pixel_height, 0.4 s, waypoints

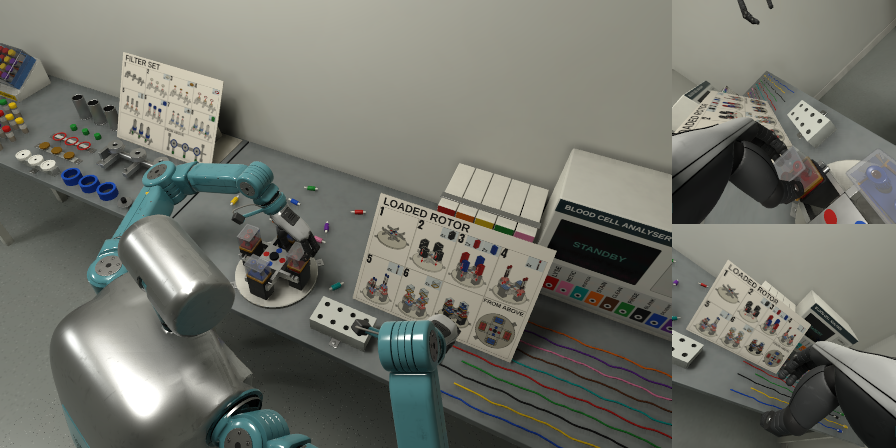R 160 780 401, 0 100 0, 71 0 71, 51, tips 15 14 124, 21 79 125, 4 80 125. L -98 954 777, 3 100 0, -89 2 45, 34, tips 15 -22 124, 21 -71 125, 4 -71 125. Base. Camera 1092, 0 74 68, 100 0 0

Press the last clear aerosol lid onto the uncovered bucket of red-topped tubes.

R427356311500499501501t500500500i499501500m500500500 L297254128500500500486t502469490i499521494m500513496 B500501500
